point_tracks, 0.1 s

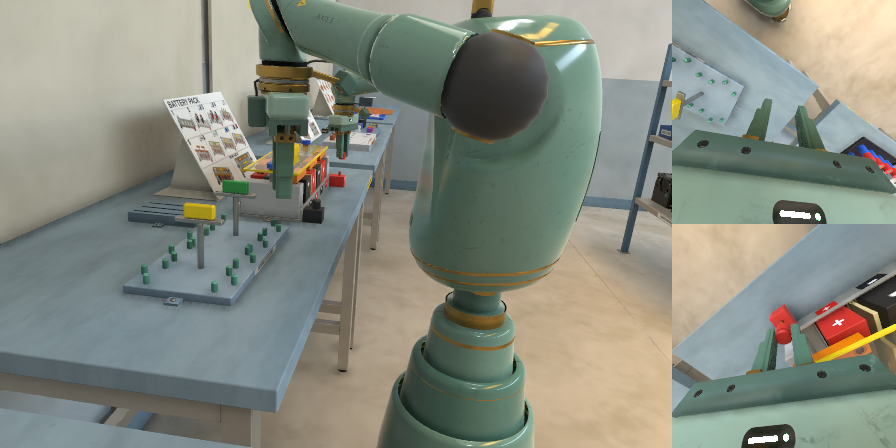R 20 -223 1657, -4 95 30, -51 24 -83, 21. L -71 -52 691, -5 95 31, 21 32 -93, 34. Base. Camera 397, 5 -95 -30
0: (343.0, 114.0, 1.621)
1: (344.4, 151.7, 1.674)
2: (338.0, 153.2, 1.640)
10: (283.1, 90.5, 0.653)
11: (283.5, 189.1, 0.666)
12: (279.0, 179.0, 0.716)
base: (0.000, 0.000, 0.000)

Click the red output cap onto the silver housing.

0: (342.4, 113.5, 1.628)
1: (342.8, 151.1, 1.677)
2: (338.4, 152.4, 1.652)
10: (282.9, 90.8, 0.653)
11: (283.4, 189.4, 0.666)
12: (278.8, 179.3, 0.716)
